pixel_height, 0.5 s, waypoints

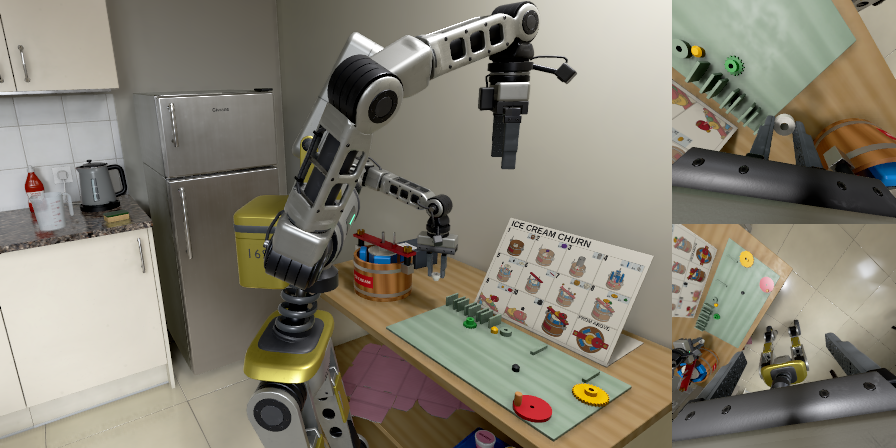R 283 137 804, 0 100 0, -18 0 -98, 110. L 290 574 1308, 1 100 0, -90 0 43, 27. Base. Camera 712, -1 30 95, 100 2 0

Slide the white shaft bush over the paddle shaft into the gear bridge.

R502154575 L406227251500500500473 B500500500
